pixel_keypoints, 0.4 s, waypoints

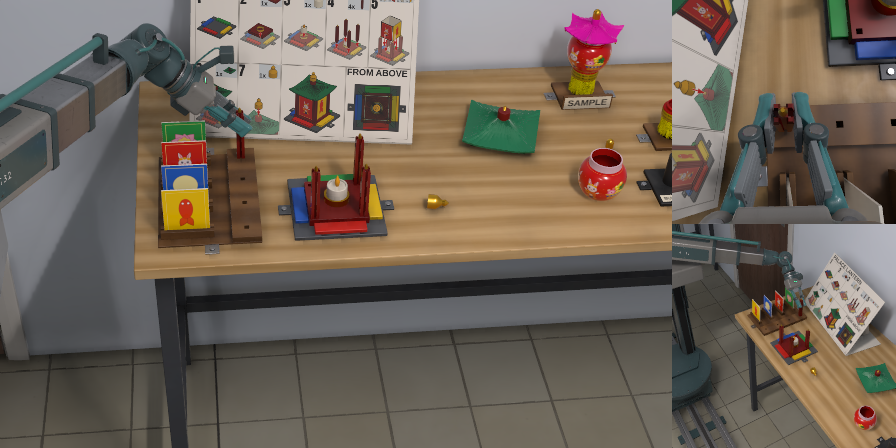R -169 -179 2000, 68 49 54, 11 66 -74, 13. Base. Camera 1284, 3 -75 -66

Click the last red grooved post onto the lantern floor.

R355282495405334493405344497 B500500500
